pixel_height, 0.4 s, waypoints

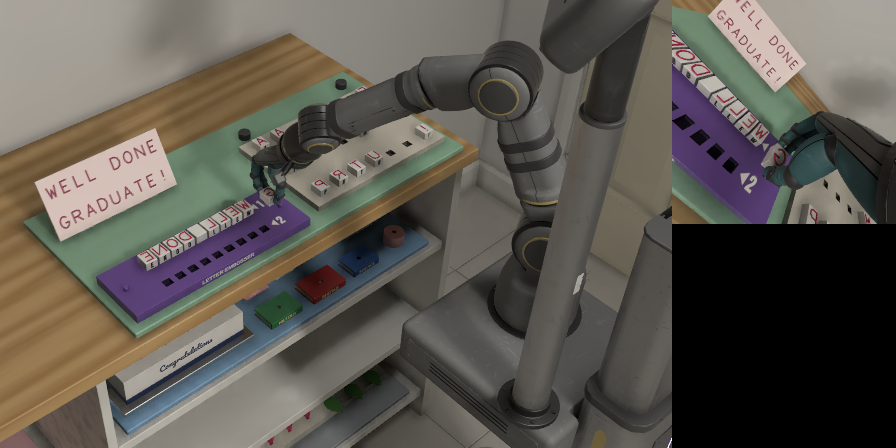R -78 1067 1293, 0 100 0, -69 0 73, 24, tips 13 21 105, 18 57 106, 4 58 105. Base. Camera 1146, 2 66 75, 100 -3 0

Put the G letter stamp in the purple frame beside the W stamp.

R263210071500500500485t501508499i500495499m500498499 B500500500
